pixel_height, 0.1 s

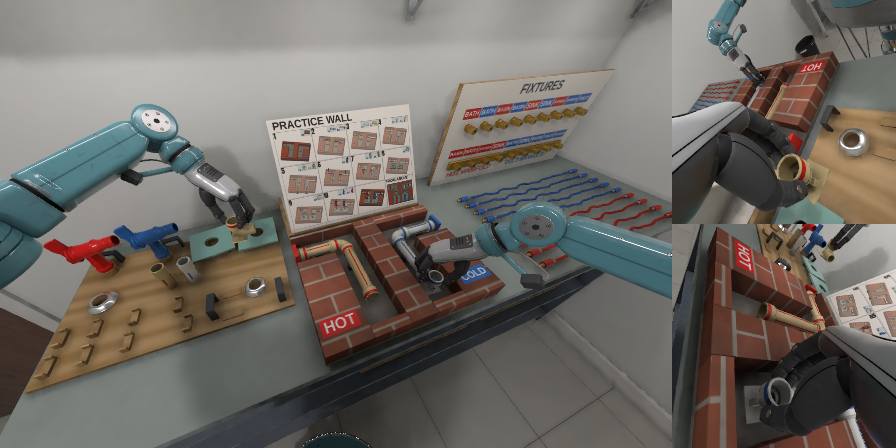R 232 447 297, 1 100 2, -94 0 33, 29, tips 15 24 124, 24 67 125, 6 68 125. L -239 350 386, 0 100 0, -98 0 20, 27, tips 15 -25 124, 23 -66 125, 6 -66 125. Base. Head 0 43. Camera 510, 0 68 73, 100 0 0

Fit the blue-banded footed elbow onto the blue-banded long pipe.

R436274072500500500502t500499500i500502500m500501500 L232220160500500500485t501484496i500509498m501508497 B500500500
